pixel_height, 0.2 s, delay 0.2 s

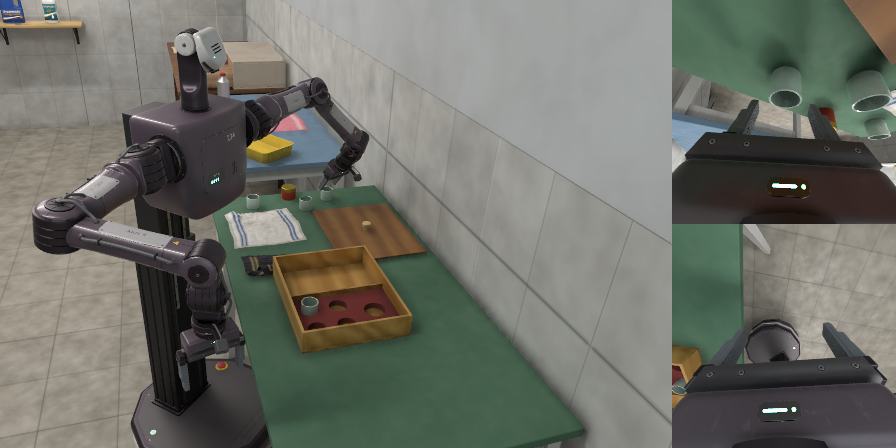R -224 867 900, 0 100 0, -85 0 -53, 110. L 10 956 2094, -39 85 35, -68 -1 -74, 71. Base. Camera 1027, 2 48 88, 100 -5 0

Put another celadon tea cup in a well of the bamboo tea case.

R212372160 L327189045500500499471 B500500500
